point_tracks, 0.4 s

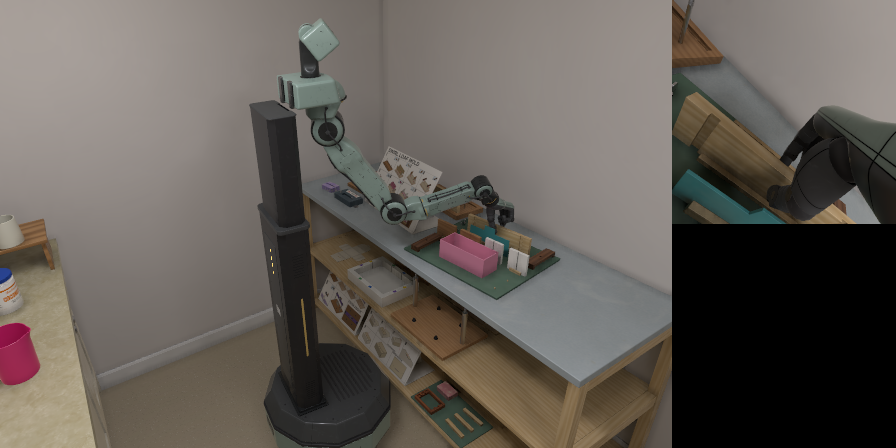R 670 17 2032, 15 90 41, 79 -36 50, 14, tips 20 33 148, 20 79 150, 8 52 90, -14 48 80. Base. Camera 1080, -5 -88 -47
0: (496.9, 200.3, 1.982)
1: (494.9, 228.5, 2.023)
2: (500.1, 225.5, 2.040)
3: (0.020, 0.033, 0.148)
4: (0.020, 0.079, 0.150)
5: (0.008, 0.052, 0.090)
6: (-0.014, 0.048, 0.080)
base: (0.000, 0.000, 0.000)

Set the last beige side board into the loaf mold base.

0: (496.9, 200.3, 1.982)
1: (495.5, 228.1, 2.025)
2: (499.4, 225.9, 2.038)
3: (0.020, 0.038, 0.148)
4: (0.022, 0.072, 0.150)
5: (0.008, 0.053, 0.090)
